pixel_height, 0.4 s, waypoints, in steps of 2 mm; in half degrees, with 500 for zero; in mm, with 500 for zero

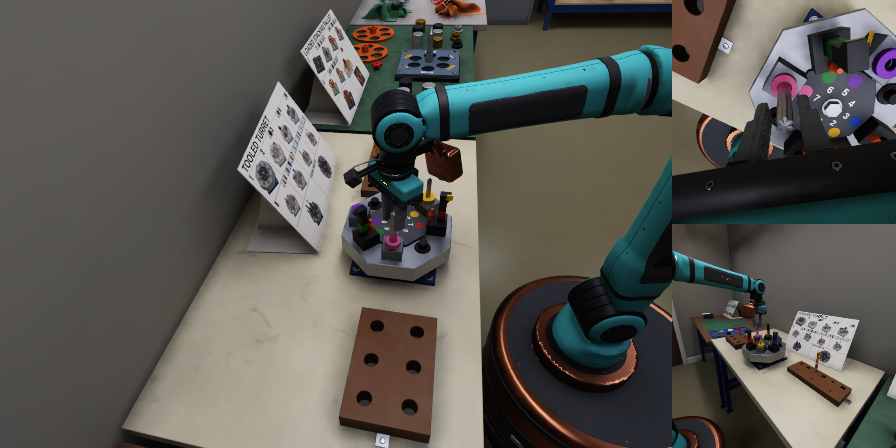R 75 582 612, 0 100 0, -53 0 85, 27. Camera 1573, -5 69 72, 100 7 0

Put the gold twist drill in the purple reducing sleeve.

R393206511500500500500
